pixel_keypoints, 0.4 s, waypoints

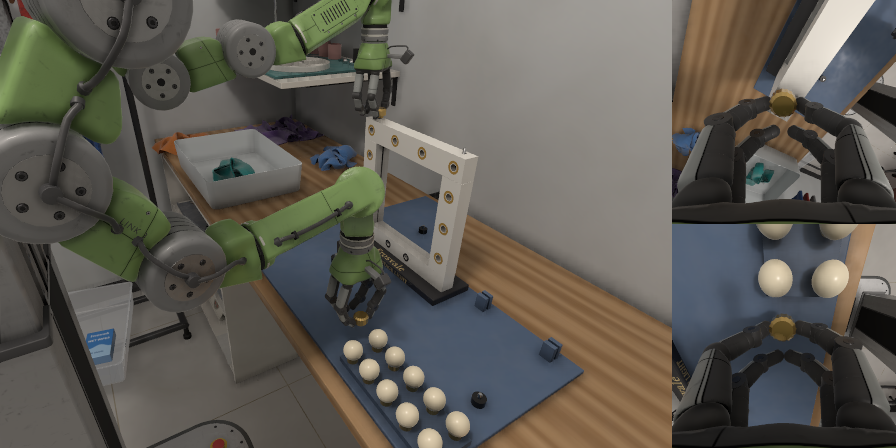R 36 168 805, 0 87 49, -84 27 -48, 22, tips 19 -20 146, 18 18 146, -18 7 143, -18 -8 143. L 85 -269 990, 0 88 48, -48 43 -77, 22, tips 18 18 147, 18 -20 147, -18 -12 145, -18 12 144. Base. Camera 1391, 2 -87 -50

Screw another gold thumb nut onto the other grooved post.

R543469465543549468535558468t500504498i500495498m500504501r500495501 L537249501532331506537327495t500498499i501504499m500496502r500504501 B500500500
